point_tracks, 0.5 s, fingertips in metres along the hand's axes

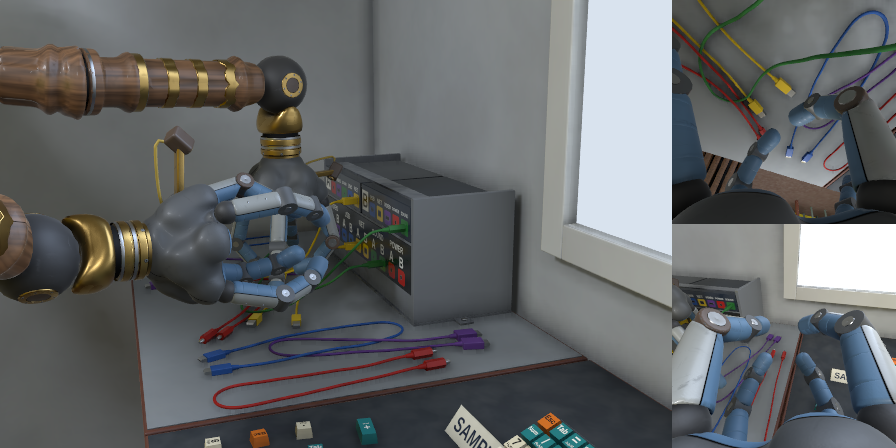R -38 15 799, 85 -6 52, 34 82 -46, 55, tips 0 -37 178, 37 0 179, 0 37 178, -37 0 179. L -76 75 1079, 2 97 23, 100 -2 -2, 22, tips 0 21 163, 143 0 160, 0 -21 163, -146 0 158. Base. Camera 1209, -3 -97 -23
0: (199.6, 244.0, 0.737)
1: (290.8, 209.2, 0.816)
2: (311.5, 264.0, 0.782)
3 thumb: (0.000, -0.037, 0.178)
4 index: (0.037, 0.000, 0.179)
5 middle: (0.000, 0.037, 0.178)
6 ring: (-0.037, 0.000, 0.179)
10: (281.8, 194.8, 1.051)
11: (298.7, 271.9, 1.078)
12: (271.0, 272.3, 1.079)
13 thumb: (0.000, 0.021, 0.163)
14 index: (0.143, 0.000, 0.160)
15 middle: (0.000, -0.021, 0.163)
16 ring: (-0.146, 0.000, 0.158)
base: (0.000, 0.000, 0.000)

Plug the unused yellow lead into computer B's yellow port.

0: (199.7, 244.1, 0.737)
1: (290.9, 209.2, 0.816)
2: (311.6, 264.0, 0.782)
3 thumb: (0.000, -0.037, 0.179)
6 ring: (-0.037, 0.000, 0.178)
10: (290.4, 232.2, 1.072)
11: (307.4, 306.6, 1.100)
12: (280.1, 307.8, 1.098)
14 index: (0.147, 0.000, 0.156)
15 middle: (0.000, -0.020, 0.163)
